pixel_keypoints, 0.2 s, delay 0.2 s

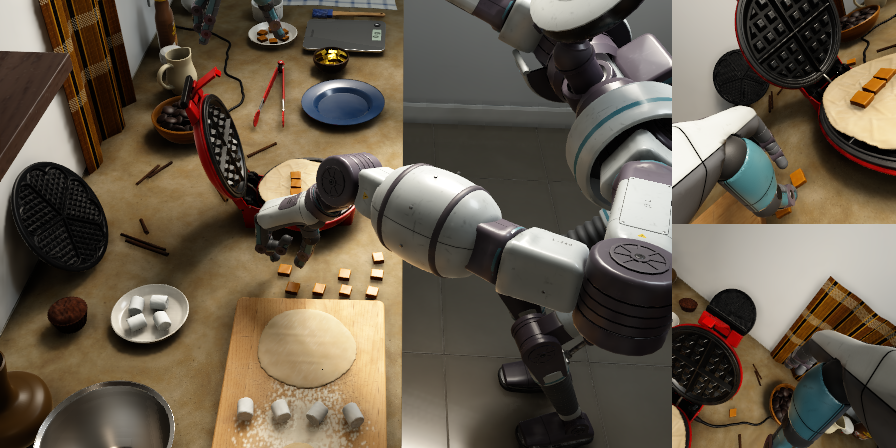R -182 -366 1419, 0 74 67, -100 6 -6, 119, tips 21 -14 152, 30 130 154, 6 130 155. L -89 58 1342, -2 74 68, 97 18 -17, 13, tips 21 -35 153, 23 -82 155, 9 -55 93. Camera 999, 0 -74 -67

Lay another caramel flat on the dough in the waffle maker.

R399132500441211500369216500 L449479504461555503441549504t500500500i500500500m500500500
